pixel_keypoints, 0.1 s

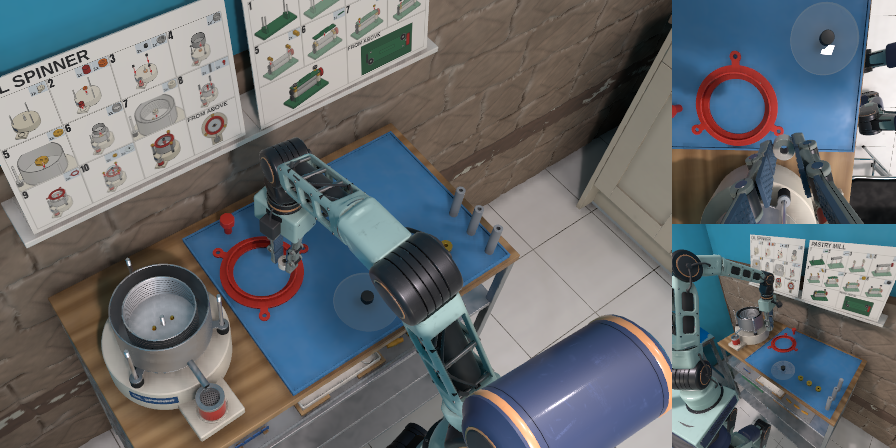R -97 63 1451, -6 57 82, 79 53 -31, 22. Base. Camera 1445, 6 -57 -82

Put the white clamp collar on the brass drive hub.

R421501479417551478426561483
